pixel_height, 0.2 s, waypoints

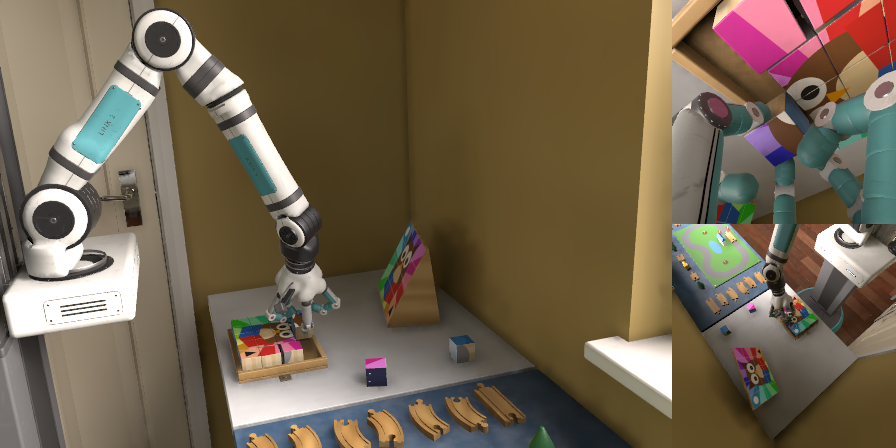R -107 554 1258, -7 92 38, -24 -38 89, 37, tips 0 -31 147, 26 -8 108, 13 20 146, -13 20 147, -25 -8 108. Base. Camera 631, -2 27 96, 100 6 0

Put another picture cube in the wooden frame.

R299320070498499503485t500513494i500500500m499491496r502490496l500500500 B500500500
